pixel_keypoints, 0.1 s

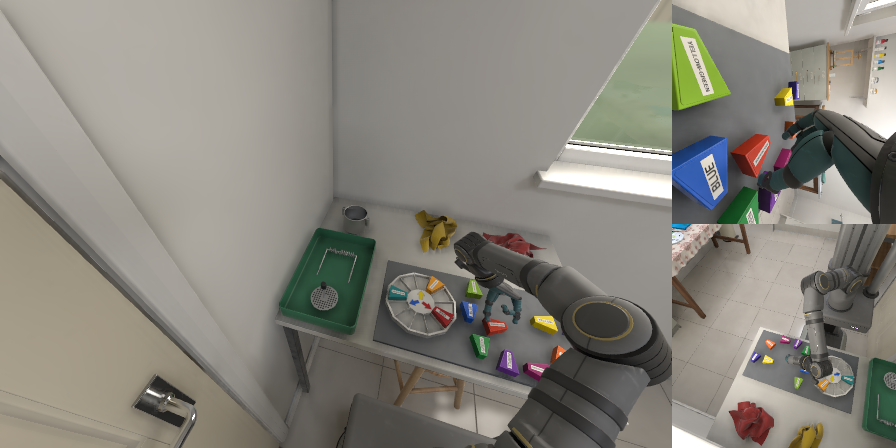R 433 247 674, -4 99 16, 100 5 -6, 38, tips 13 5 104, 13 74 105, 5 37 62. Base. Camera 704, 0 -73 -69

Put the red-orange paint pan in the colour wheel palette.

R667581520651643520670646521t500502500i500498500m499500500 B500500500
